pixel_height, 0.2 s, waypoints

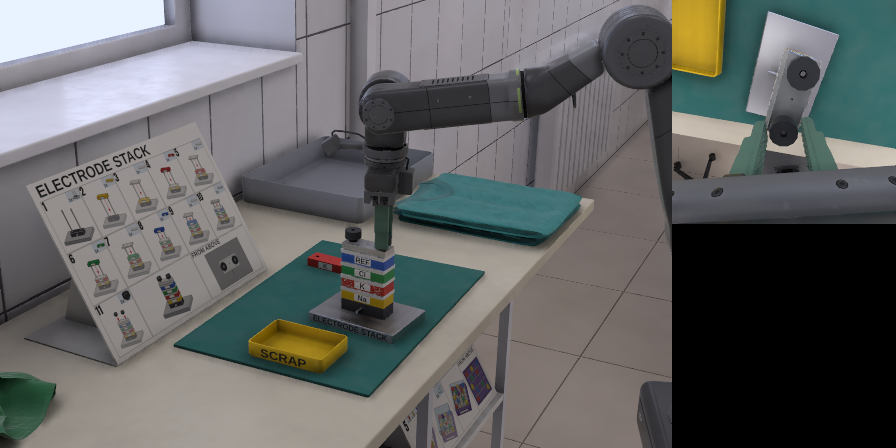R 76 580 1476, 0 100 0, 20 0 98, 33. Camera 739, 0 35 94, 100 0 0

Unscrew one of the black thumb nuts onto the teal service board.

R382235160500604500499
